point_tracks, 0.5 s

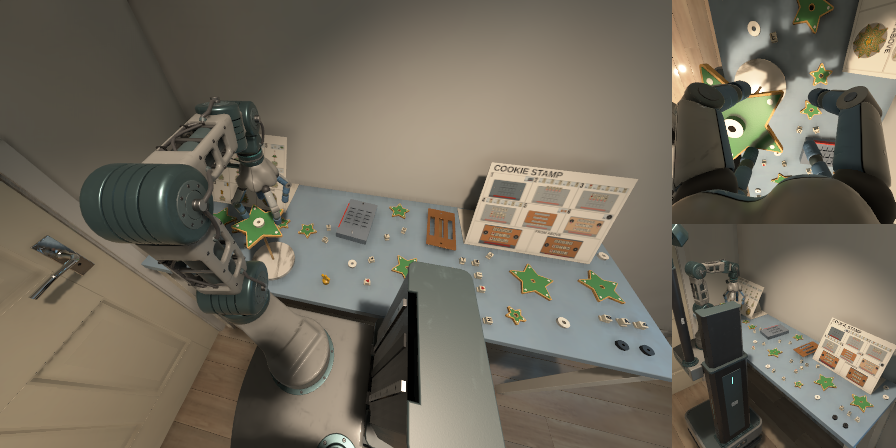R -207 -57 678, 0 64 77, 83 -43 36, 104, tips 0 -68 157, 55 0 158, 0 55 158, -70 0 157. Base. Head -78 50. Camera 703, 0 -64 -77
0: (255.7, 171.9, 0.586)
1: (246.7, 212.8, 0.656)
2: (285.2, 196.4, 0.701)
3: (0.000, -0.068, 0.157)
4: (0.055, 0.000, 0.158)
5: (0.000, 0.055, 0.158)
6: (-0.070, 0.000, 0.157)
base: (0.000, 0.000, 0.000)
head: (-1.360, 0.872)

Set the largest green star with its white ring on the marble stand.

0: (256.8, 175.6, 0.596)
1: (250.2, 214.5, 0.668)
2: (283.6, 200.1, 0.707)
3: (0.000, -0.059, 0.157)
6: (-0.053, -0.001, 0.157)
